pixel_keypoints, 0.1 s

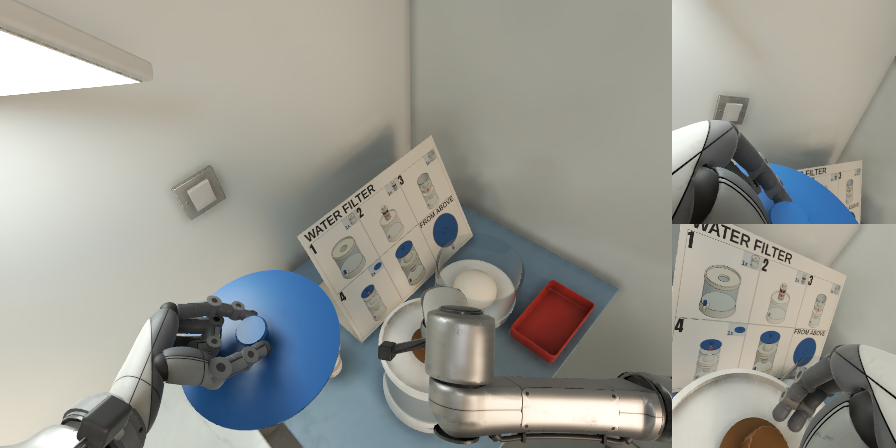R 166 189 700, 14 66 74, 11 -75 65, 48, tips 13 18 134, 25 83 135, 7 83 135, -11 43 71. L -92 118 450, 78 3 62, 48 61 -63, 14, tips 15 -29 133, 18 -71 135, 7 -49 68, -11 -46 60. Base. Camera 889, -14 -66 -74

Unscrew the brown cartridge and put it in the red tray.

R598612514598692517596644508t501504500i500495500m500495500r500500499 L294686500418671510412649490t504463485i505534484m500500500r500500500 B500500500
